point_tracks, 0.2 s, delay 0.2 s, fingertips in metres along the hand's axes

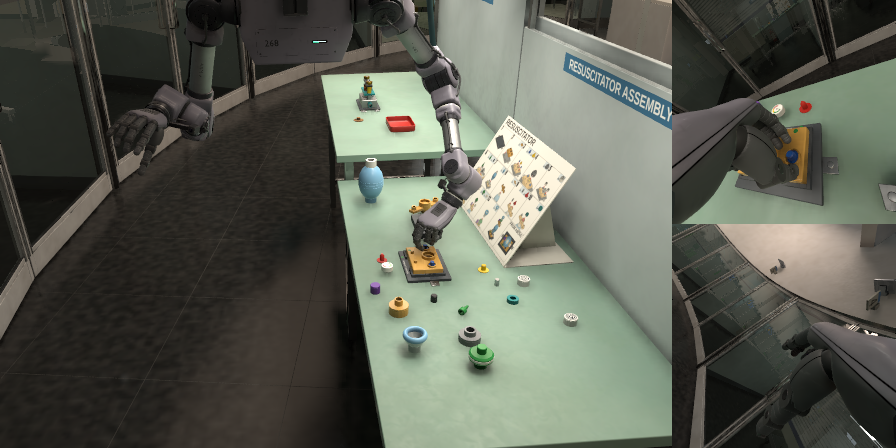R -419 -136 1268, -26 91 -33, 14 -30 -94, 96, tips 15 -12 123, 26 105 124, 5 106 125, -16 106 122, -40 102 103. L 266 57 1782, -7 87 49, 83 -22 51, 30, tips 15 -24 125, 22 -69 125, 5 -69 125, -11 -40 65, -27 -38 59. Base. Camera 916, -2 -89 -45
0: (156.7, 110.6, 1.307)
1: (140.9, 169.4, 1.322)
2: (131.6, 147.2, 1.213)
3 thumb: (0.015, -0.012, 0.123)
4 index: (0.026, 0.105, 0.124)
5 middle: (0.005, 0.106, 0.125)
6 ring: (-0.016, 0.106, 0.122)
7 little: (-0.040, 0.102, 0.103)
10: (430.7, 206.6, 1.722)
11: (431.2, 240.3, 1.794)
12: (418.3, 244.3, 1.769)
13 thumb: (0.015, -0.024, 0.125)
14 index: (0.022, -0.069, 0.125)
15 middle: (0.005, -0.069, 0.125)
16 ring: (-0.011, -0.040, 0.065)
17 little: (-0.027, -0.038, 0.059)
base: (0.000, 0.000, 0.000)

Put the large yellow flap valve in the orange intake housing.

10: (432.8, 200.3, 1.712)
11: (433.3, 234.3, 1.784)
12: (420.5, 238.5, 1.757)
16 ring: (-0.012, -0.040, 0.065)
17 little: (-0.027, -0.038, 0.060)
